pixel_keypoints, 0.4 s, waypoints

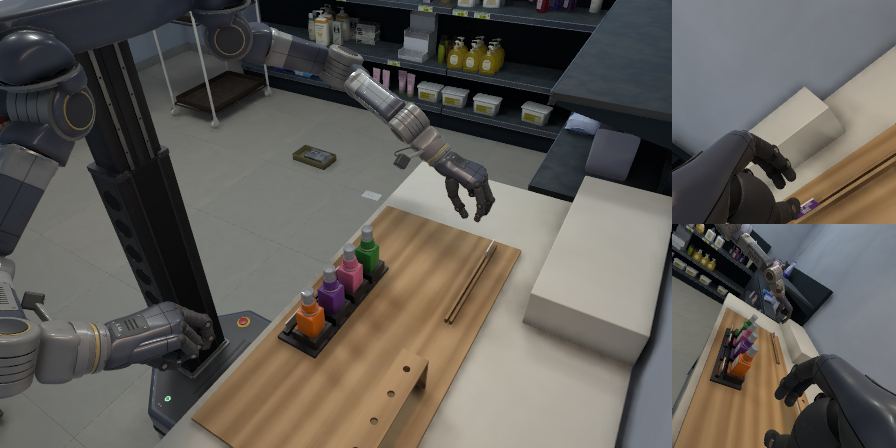R -215 182 706, 32 59 74, 73 -65 20, 33, tips 15 23 124, 23 71 125, 6 71 126, -10 40 66, -21 39 60. L 294 -23 1066, 28 84 47, -78 -8 62, 16, tips 15 -32 125, 24 -63 126, 6 -62 125, -10 -40 66, -22 -39 59. Base. Camera 803, -5 -78 -63

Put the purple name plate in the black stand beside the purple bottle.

R298631499336706500363671499t500500500i500500500m500500500r500500500l500500500 L648436530646505531664508529t500500500i500500500m500500500r500500500l500500499 B501500500
